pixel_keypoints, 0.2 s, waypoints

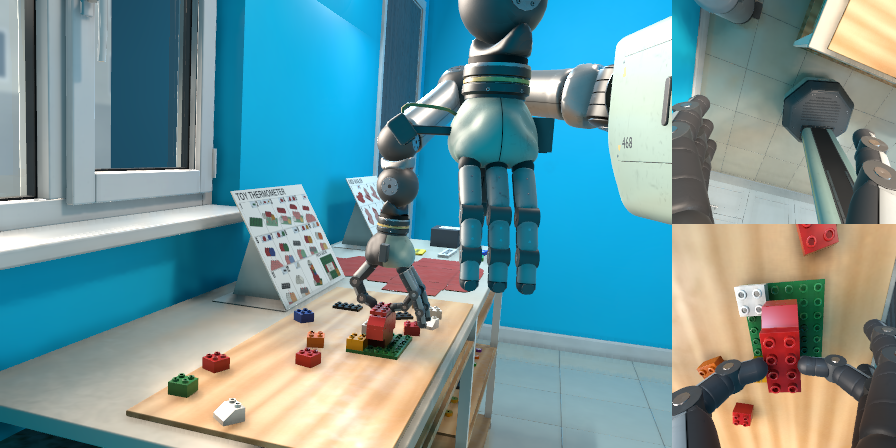R 89 160 1146, -10 98 14, 94 14 -31, 25, tips 0 -23 130, 23 78 145, 0 19 131, -23 78 145. L 137 31 573, -5 99 12, 6 -12 99, 126, tips 0 76 145, 23 -74 147, 0 -74 147, -23 -74 147. Base. Camera 373, 5 -99 -12

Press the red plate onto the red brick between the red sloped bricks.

R552534499538625497553630501t500520486i500500500m500470480r500500500 L653356501 B500500500
